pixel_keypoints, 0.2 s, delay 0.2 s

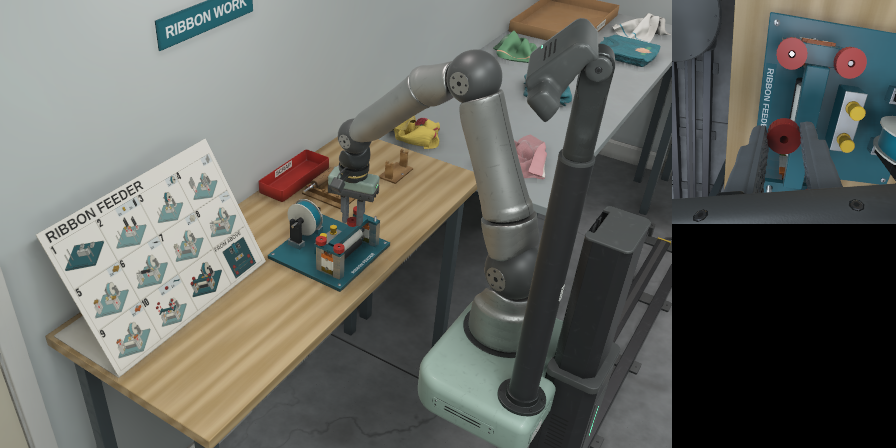R 40 -13 1778, -1 81 58, -93 -22 29, 25. Base. Camera 1174, 1 -81 -58

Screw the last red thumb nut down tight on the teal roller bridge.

R534406529539467534525471521 B500500500
